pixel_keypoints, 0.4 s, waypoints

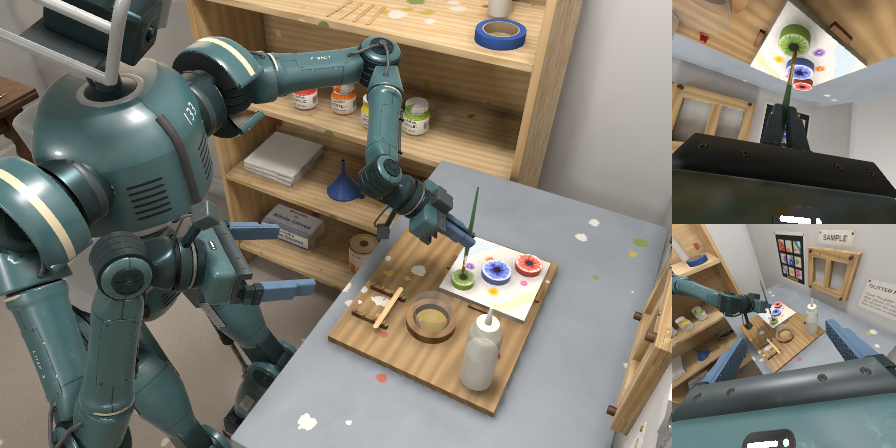R -66 45 781, 85 -1 53, 44 57 -70, 110. L 242 26 1092, 80 52 32, 15 -68 72, 8. Base. Camera 1726, -3 -74 -67

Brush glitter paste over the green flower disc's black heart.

R363555500 L583470501630516500630527504 B500500500
